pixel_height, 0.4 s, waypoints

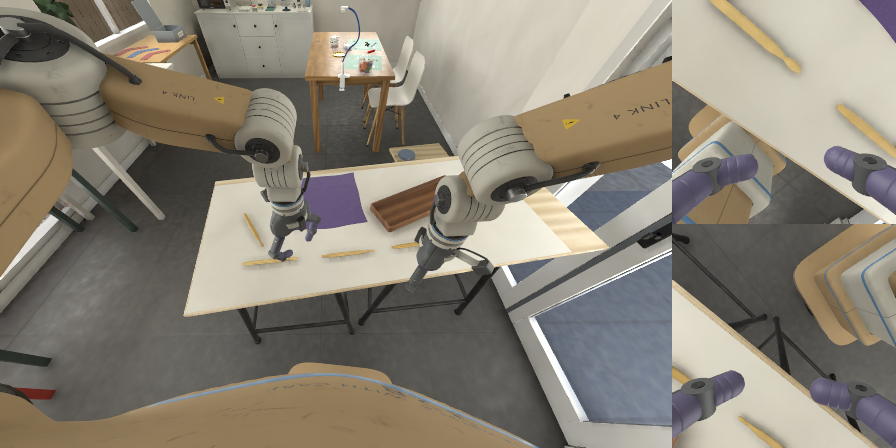R 182 462 226, 0 100 0, -66 0 -76, 43, tips 0 -35 135, 0 25 130. L -90 462 296, -1 100 -1, 66 1 75, 43, tips 0 35 136, 0 -24 131. Base. Camera 600, 0 78 62, 100 0 0

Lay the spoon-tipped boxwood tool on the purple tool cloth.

R417305068500462500487t500512495i500497500 L321273068501461500486t500489494i500503499
